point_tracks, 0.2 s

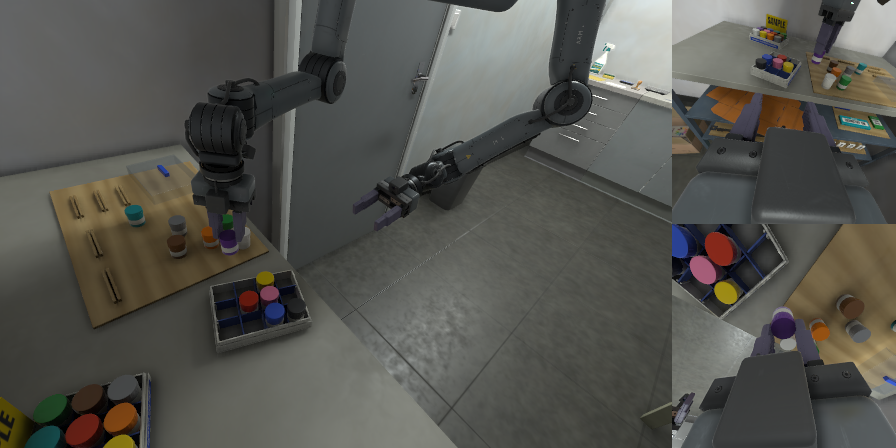R -208 14 603, -14 76 63, -99 -14 -5, 32. L 74 -19 710, -76 49 -43, -65 -55 52, 60. Base. Camera 527, 14 -76 -63
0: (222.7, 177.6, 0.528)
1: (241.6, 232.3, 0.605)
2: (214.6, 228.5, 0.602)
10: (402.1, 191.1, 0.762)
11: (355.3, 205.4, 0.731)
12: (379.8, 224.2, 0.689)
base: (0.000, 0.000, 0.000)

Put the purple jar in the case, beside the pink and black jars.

0: (246.6, 187.4, 0.511)
1: (254.2, 241.6, 0.586)
2: (244.0, 239.4, 0.587)
10: (402.2, 191.2, 0.761)
11: (355.3, 205.4, 0.731)
12: (379.9, 224.2, 0.689)
